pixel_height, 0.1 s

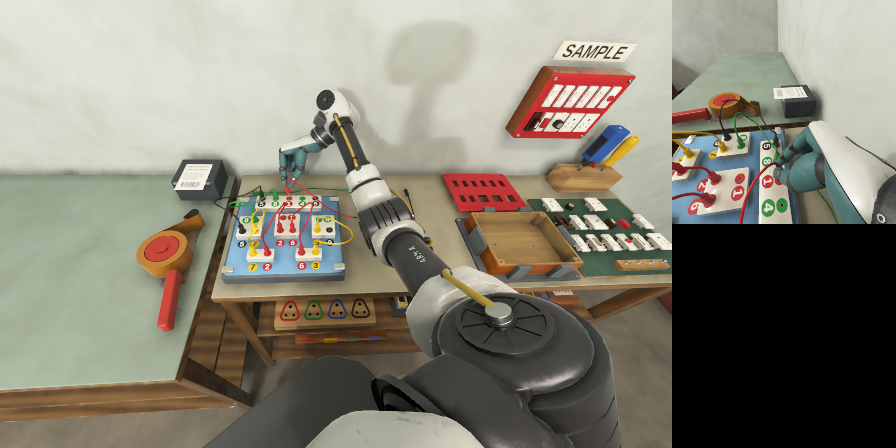R -109 469 537, -21 82 -53, -93 1 37, 0, tips 15 37 125, 17 53 126, 7 44 67, -10 42 60, -21 40 54. Base. Head -38 46. Camera 578, 4 77 64, 100 -5 0

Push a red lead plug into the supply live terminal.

R287182104490500497501t501507498i501492498m500500500r500500500l501500500 B500500500
